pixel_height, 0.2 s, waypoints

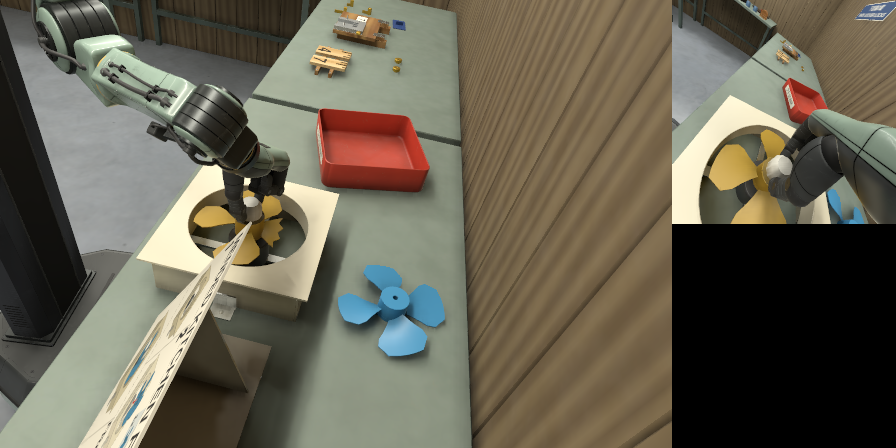R -70 530 610, 1 100 0, 43 -1 90, 20, tips 20 29 149, 20 82 150, 8 54 76, -13 52 67. Camera 657, 10 67 74, 99 -15 0

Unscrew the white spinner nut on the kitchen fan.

R249203126500541501503t500498500i500502500m500500500r500500500
